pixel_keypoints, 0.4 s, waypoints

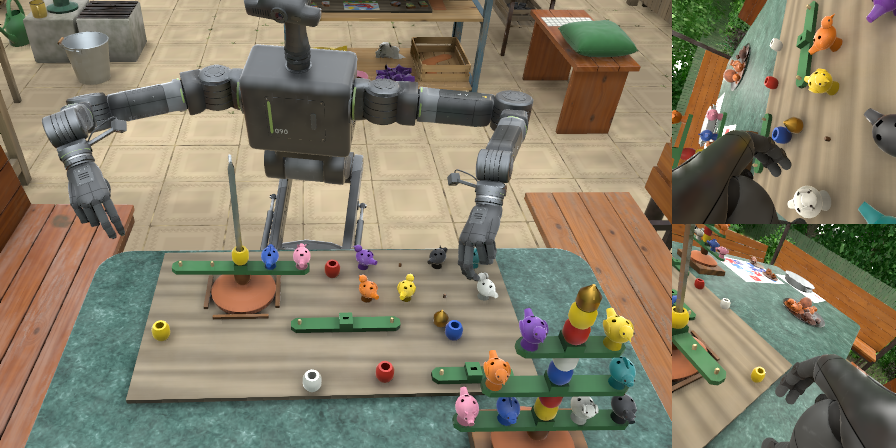R -464 2 1284, 21 82 54, 38 44 -81, 45, tips 15 17 124, 24 76 125, 6 77 125, -10 40 66, -22 39 60. L 318 94 1343, 28 88 37, 66 -46 59, 53, tips 15 -13 124, 24 -81 125, 6 -82 126, -10 -41 66, -22 -39 60. Base. Camera 999, 2 -78 -63

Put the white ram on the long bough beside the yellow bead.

R256427500t500500500i500500500m500500500r500500500l500500500 L633491501653551500636576501t500500500i500500500m500500500r500500499l500500500 B500500500
